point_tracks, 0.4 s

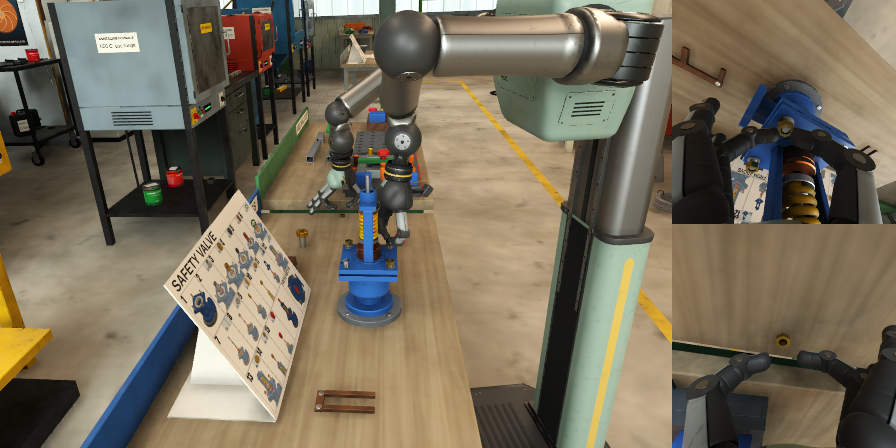R 18 -51 1656, 1 85 53, -98 12 -16, 27, tips 0 -23 129, 23 102 129, 0 21 131, -23 101 131. L 118 40 1150, -9 93 36, 38 37 -85, 11, tips 0 16 129, 23 -78 145, 0 -12 130, -23 -78 145. Base. Camera 1434, -4 -91 -40
0: (340.4, 173.8, 1.593)
1: (347.7, 206.4, 1.660)
2: (333.5, 208.0, 1.653)
3: (0.000, -0.023, 0.129)
4: (0.023, 0.102, 0.129)
5: (0.000, 0.021, 0.131)
6: (-0.023, 0.101, 0.131)
10: (394.7, 189.6, 1.106)
11: (390.8, 243.4, 1.137)
12: (384.4, 237.9, 1.163)
13: (0.000, 0.016, 0.129)
14: (0.023, -0.078, 0.145)
15: (0.000, -0.012, 0.130)
16: (-0.023, -0.078, 0.145)
base: (0.000, 0.000, 0.000)

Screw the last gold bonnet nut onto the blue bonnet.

0: (340.5, 181.9, 1.602)
1: (347.9, 214.1, 1.669)
2: (333.6, 215.7, 1.662)
3: (0.000, -0.024, 0.129)
4: (0.023, 0.102, 0.130)
6: (-0.023, 0.103, 0.129)
10: (394.5, 189.9, 1.107)
11: (389.5, 242.6, 1.142)
12: (385.3, 239.1, 1.159)
13: (0.000, 0.010, 0.126)
15: (0.000, -0.004, 0.126)
